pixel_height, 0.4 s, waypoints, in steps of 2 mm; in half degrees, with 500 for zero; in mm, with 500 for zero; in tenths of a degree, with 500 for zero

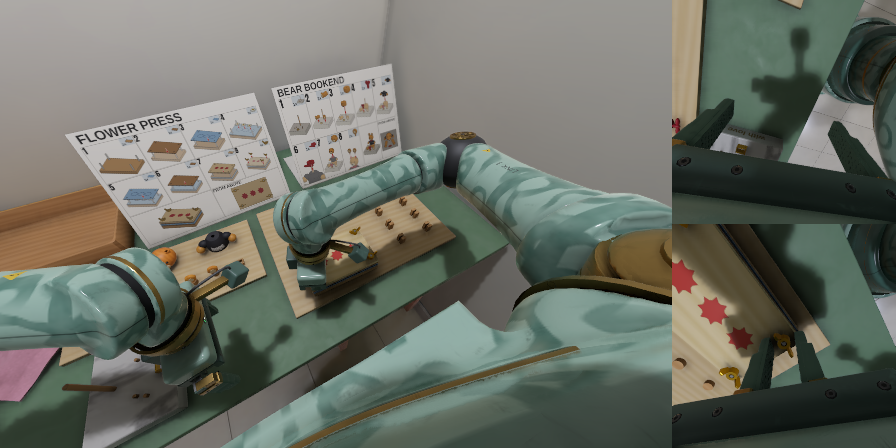R -44 459 206, 0 100 0, 6 0 -100, 26. L -189 406 69, 1 100 0, 55 0 -84, 110. Base. Camera 1351, 0 79 61, 100 0 0

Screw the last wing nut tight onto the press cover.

R313265475 L218343472 B500500500
